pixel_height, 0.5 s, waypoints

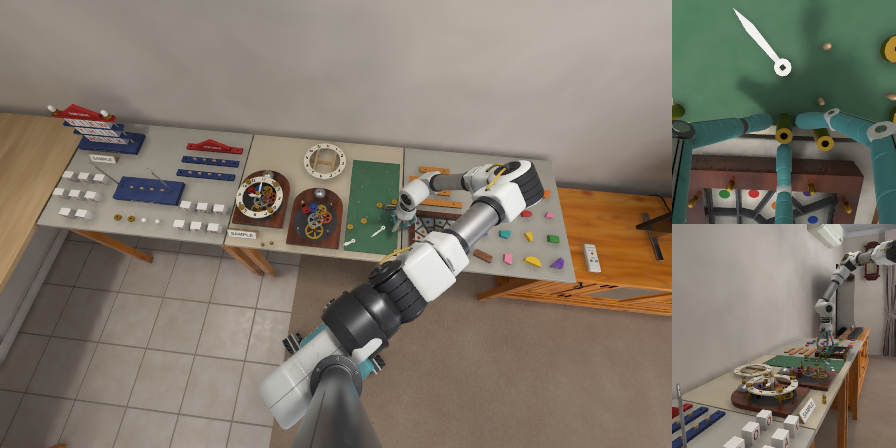R 267 1180 485, 0 100 0, 56 0 83, 27, tips 0 -20 199, 17 10 199, -18 10 199. Base. Head -39 67. Camera 1228, 0 92 39, 100 0 0

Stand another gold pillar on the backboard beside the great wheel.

R397224048500500500490t500506500i496498500m504498500 B500500500
